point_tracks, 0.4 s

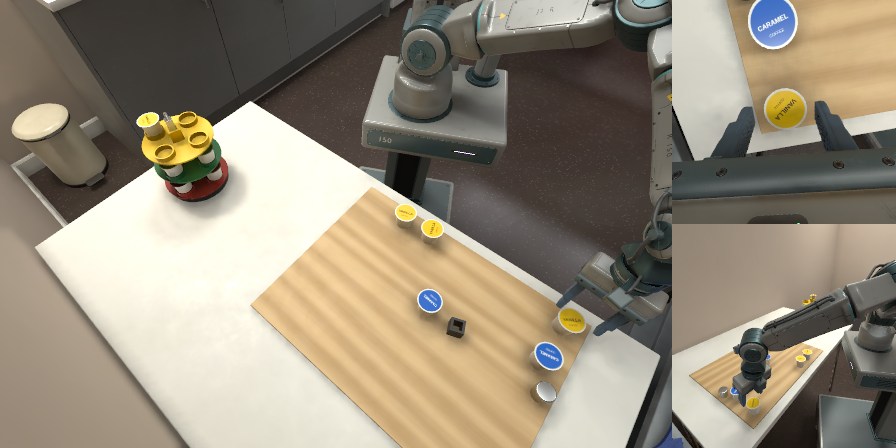R 449 166 659, -12 65 75, -67 -61 42, 60. Base. Camera 743, -3 -54 -84
0: (629.0, 278.4, 0.569)
1: (602.7, 329.8, 0.642)
2: (560.4, 298.4, 0.676)
base: (0.000, 0.000, 0.000)

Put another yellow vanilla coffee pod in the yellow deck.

0: (619.4, 284.0, 0.589)
1: (594.9, 333.2, 0.662)
2: (554.3, 302.6, 0.696)
